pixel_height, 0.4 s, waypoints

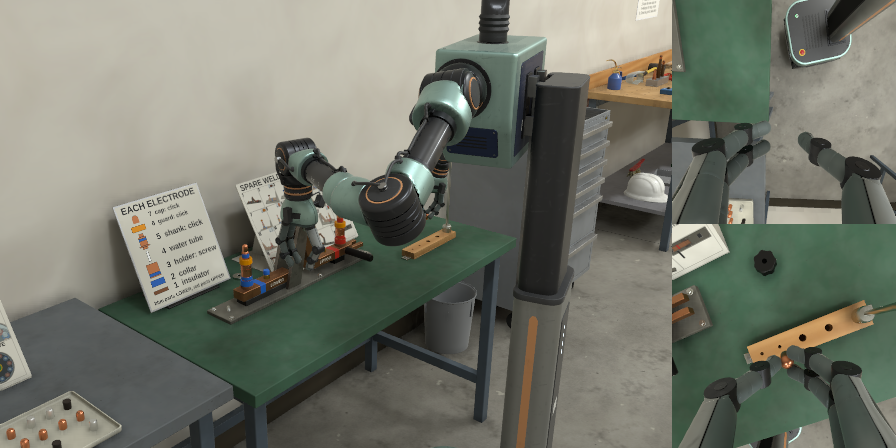R 290 805 2177, -18 97 18, 86 7 50, 5, tips 0 -11 145, 12 11 146, -12 10 146. L -78 625 1399, 2 100 1, 76 -1 -65, 29, tips 0 24 145, 12 -22 146, -12 -22 146. Base. Camera 940, 0 36 93, 100 1 0

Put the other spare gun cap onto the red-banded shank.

R385201188484510496495t500506497i500495498m500496498 L300260315500500500501t500500500i500500500m500500500 B500500500
